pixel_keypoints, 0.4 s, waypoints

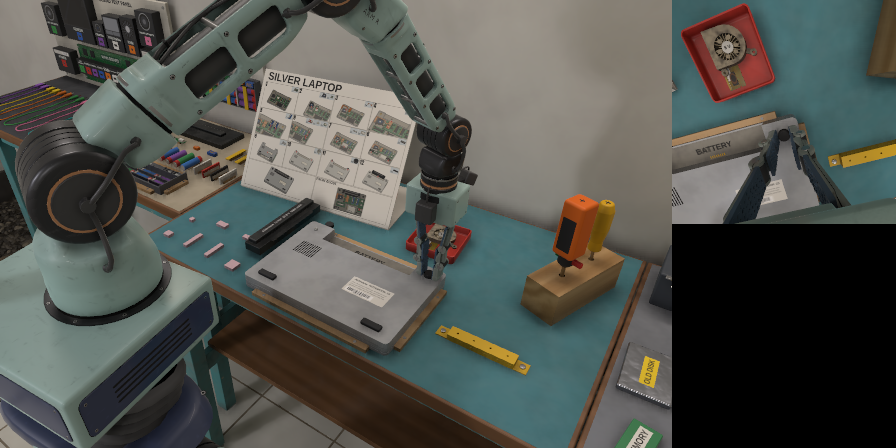R 180 81 1040, 2 83 56, 81 32 -49, 20. Base. Camera 709, -2 -83 -56

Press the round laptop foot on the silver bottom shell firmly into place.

R598483500584557499600566502 B500500500
